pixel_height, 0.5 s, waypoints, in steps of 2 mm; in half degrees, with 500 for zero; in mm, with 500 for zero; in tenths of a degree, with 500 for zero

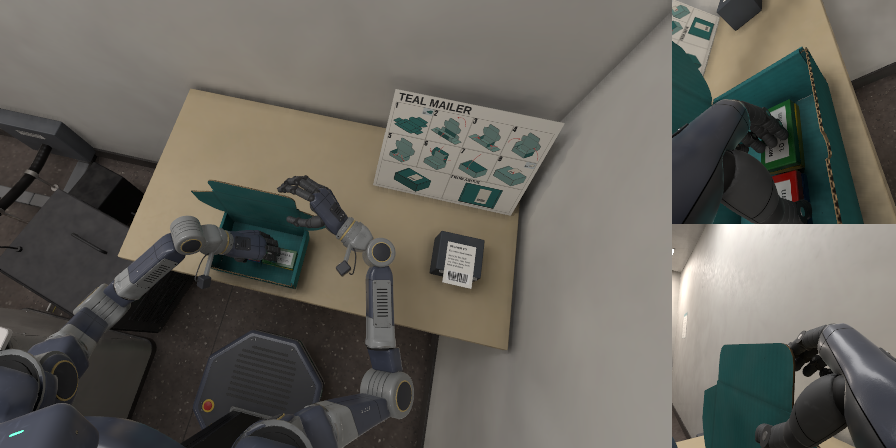R -107 791 312, -89 37 26, -14 -77 62, 67, tips 15 6 124, 21 88 125, 4 88 125, -13 89 122, -28 91 109. L -208 993 229, 3 100 1, -100 3 -5, 67, tips 15 -6 124, 21 -88 126, 4 -88 125, -13 -88 122, -27 -90 109. Base. Camera 1883, 0 95 32, 100 0 0

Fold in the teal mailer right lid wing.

R287203545500500500501t500500500m500500500r500500500l500500500 L258258442499500503501t500500500i500500499m500497502r500500500 B500500500
